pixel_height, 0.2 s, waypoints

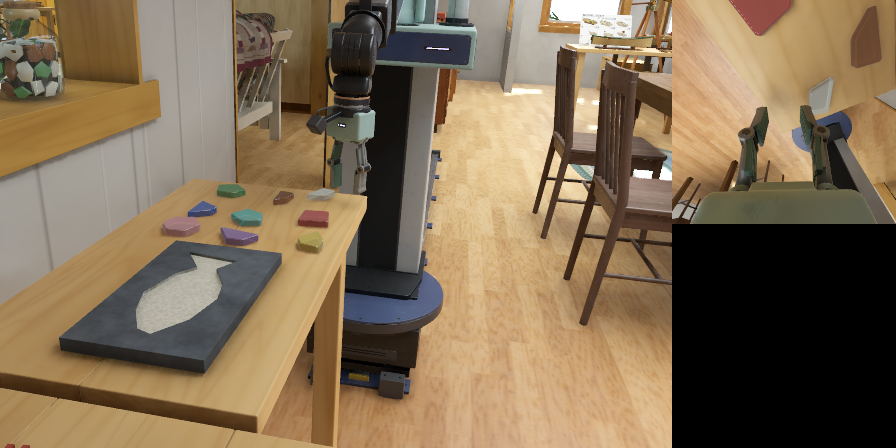R 34 318 1034, 0 100 0, -80 0 61, 41. Camera 357, 1 36 93, 100 -4 0

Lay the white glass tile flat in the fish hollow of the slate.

R346181040500505500513
